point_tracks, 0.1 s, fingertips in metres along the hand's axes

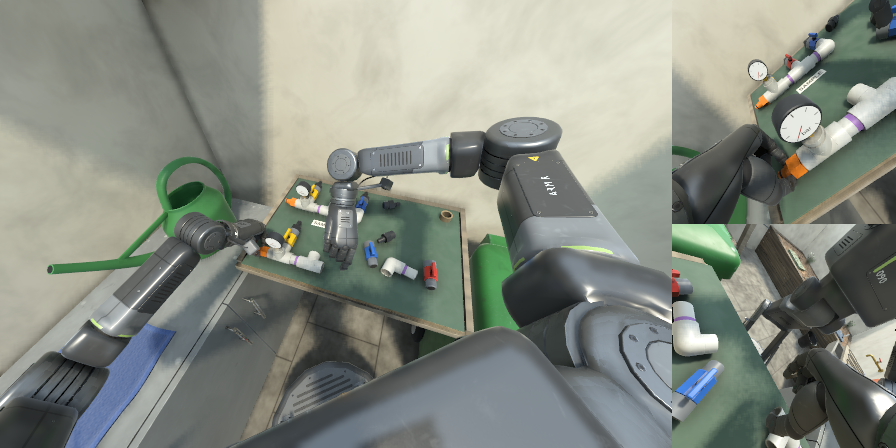R 12 77 579, -18 65 74, 10 76 -64, 38, tips 15 12 125, 15 85 125, 7 44 74, -10 41 66, -22 39 60. L -225 73 668, 0 64 76, -36 71 -60, 6, tips 15 -31 124, 16 -59 126, 6 -45 62, -10 -43 56, -22 -41 51. Base. Head -20 49. Camera 597, 0 -65 -76
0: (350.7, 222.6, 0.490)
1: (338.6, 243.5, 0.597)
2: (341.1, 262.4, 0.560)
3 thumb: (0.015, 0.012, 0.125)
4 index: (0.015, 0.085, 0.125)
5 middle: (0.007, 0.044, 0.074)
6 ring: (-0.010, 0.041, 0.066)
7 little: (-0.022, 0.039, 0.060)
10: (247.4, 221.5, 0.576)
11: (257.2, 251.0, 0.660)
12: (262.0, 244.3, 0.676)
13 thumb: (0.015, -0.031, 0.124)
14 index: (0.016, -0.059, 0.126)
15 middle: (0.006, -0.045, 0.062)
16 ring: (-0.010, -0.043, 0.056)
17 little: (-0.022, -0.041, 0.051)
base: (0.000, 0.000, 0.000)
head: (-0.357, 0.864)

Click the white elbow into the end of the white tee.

0: (370.5, 224.1, 0.487)
1: (356.5, 246.6, 0.593)
2: (364.8, 264.1, 0.559)
3 thumb: (0.015, 0.014, 0.124)
4 index: (0.015, 0.079, 0.125)
7 little: (-0.021, 0.039, 0.060)
10: (247.4, 221.5, 0.576)
11: (257.6, 250.3, 0.662)
12: (261.4, 245.0, 0.674)
13 thumb: (0.017, -0.048, 0.119)
14 index: (0.019, -0.042, 0.120)
17 little: (-0.021, -0.041, 0.051)
